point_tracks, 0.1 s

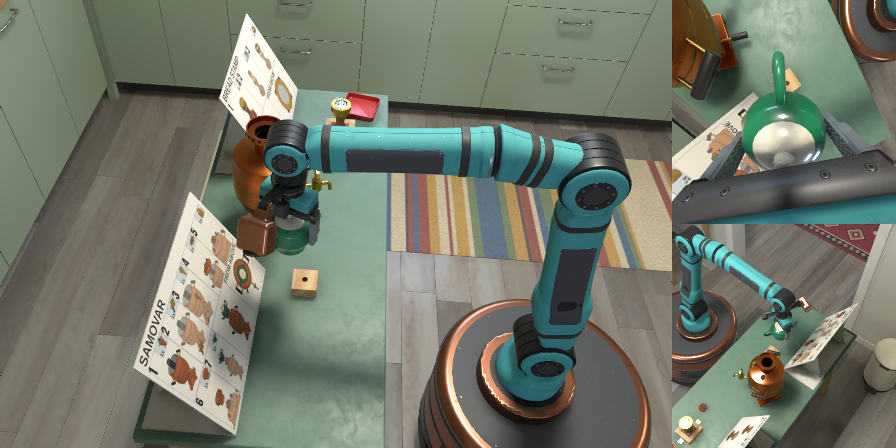R -98 10 1259, -4 67 74, 89 37 -28, 102. Base. Camera 1194, 4 -66 -75
0: (288.0, 187.5, 1.170)
1: (264.5, 217.4, 1.276)
2: (314.1, 238.6, 1.242)
base: (0.000, 0.000, 0.000)

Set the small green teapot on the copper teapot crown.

0: (286.7, 151.6, 1.152)
1: (263.1, 188.3, 1.252)
2: (313.3, 201.1, 1.233)
